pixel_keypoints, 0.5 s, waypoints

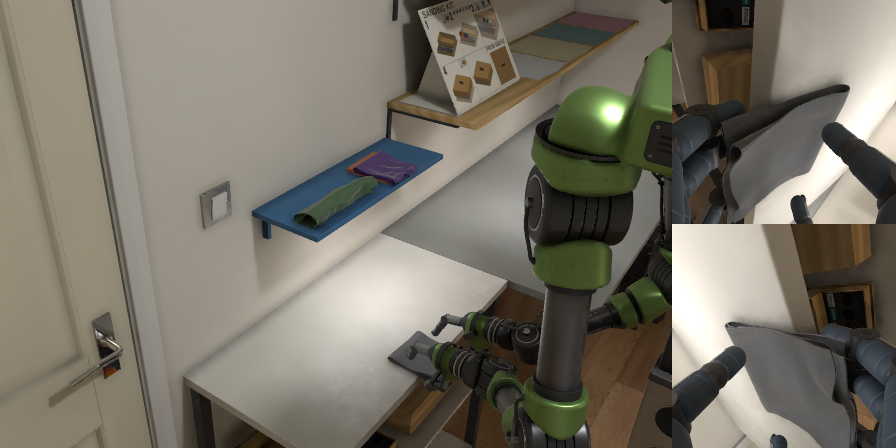R 267 300 1642, -59 43 68, 44 88 -18, 54, tips 0 -36 146, 12 34 147, -12 35 147. L 204 340 1571, -38 31 87, -64 -77 0, 55, tips 0 36 146, 12 -35 147, -12 -35 147. Camera 1093, 1 -87 -50

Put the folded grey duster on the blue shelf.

R643655498602662498614696499t500508499i500494500m500493500 L612701498578696498593726498t500493500i500506500m500507500
